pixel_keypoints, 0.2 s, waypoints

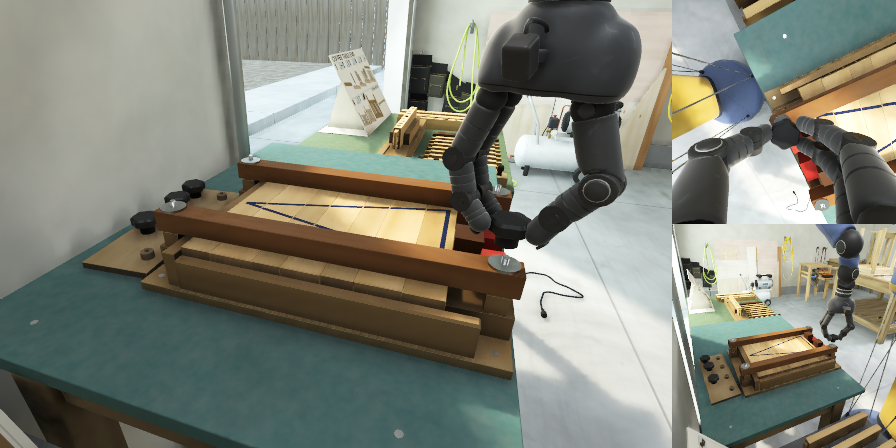R 167 -7 366, -2 89 46, -69 -34 64, 28, tips 0 -25 176, 15 24 178, -15 27 178. Base. Camera 310, 1 -89 -46

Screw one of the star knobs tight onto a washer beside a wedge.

R710299504695506515659488491t500508497i500495498m500490497 B500500500
